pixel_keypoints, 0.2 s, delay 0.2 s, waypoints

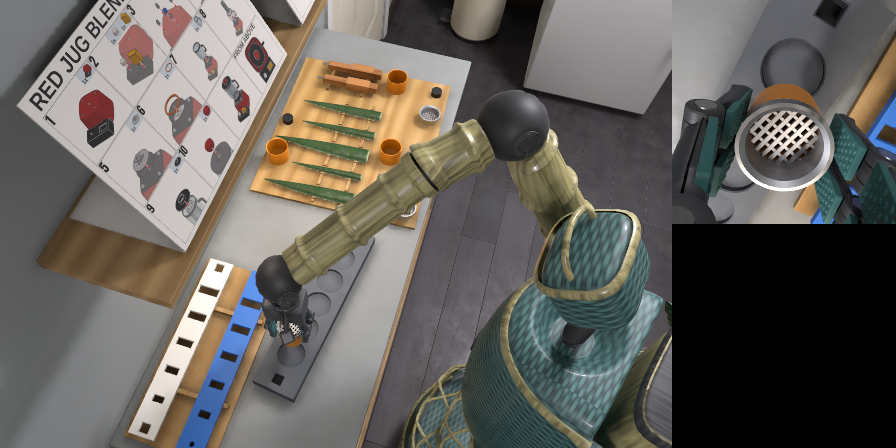R -96 217 1333, 3 51 86, -98 -15 12, 56. Base. Camera 2223, 0 -52 -86

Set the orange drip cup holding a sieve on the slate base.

R450646503472683502440673502 B500500499
